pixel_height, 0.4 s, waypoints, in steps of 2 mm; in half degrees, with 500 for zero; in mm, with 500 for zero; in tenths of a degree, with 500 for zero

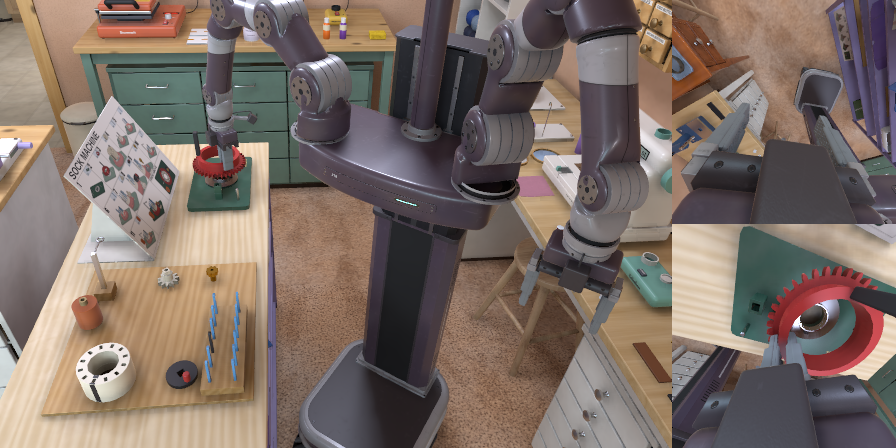R -299 816 1312, 1 100 0, -56 0 83, 12. L 359 584 546, 0 100 0, -85 0 53, 94. Base. Camera 1738, 2 62 79, 100 -3 0

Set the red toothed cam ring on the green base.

R226166456500500500488 L559307577 B500500500
